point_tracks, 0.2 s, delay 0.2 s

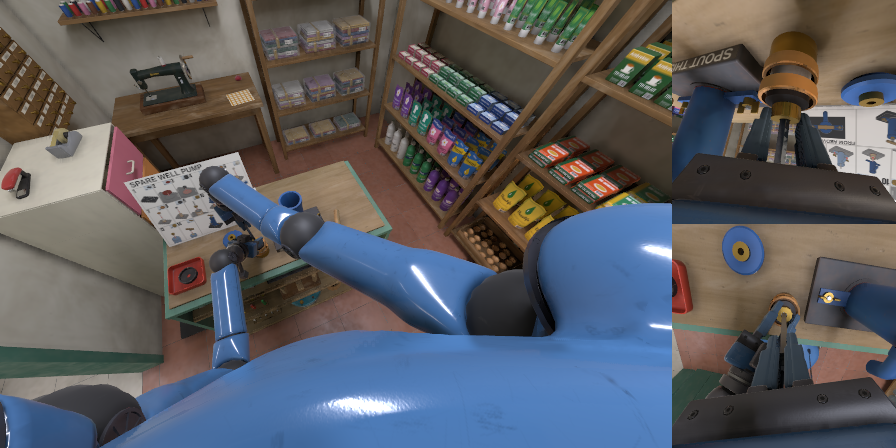R -321 2 787, 0 53 85, 74 -57 35, 9. L -320 64 889, 8 -22 97, -99 -10 6, 30. Base. Camera 901, 0 -53 -85
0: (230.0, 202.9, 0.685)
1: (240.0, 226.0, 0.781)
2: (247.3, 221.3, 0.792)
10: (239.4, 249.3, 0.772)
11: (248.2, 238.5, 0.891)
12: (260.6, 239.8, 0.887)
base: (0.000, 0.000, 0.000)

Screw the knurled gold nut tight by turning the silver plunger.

0: (229.7, 202.9, 0.684)
1: (238.1, 227.2, 0.778)
2: (248.7, 220.2, 0.793)
10: (239.4, 249.4, 0.772)
11: (251.9, 239.1, 0.889)
12: (256.8, 239.6, 0.888)
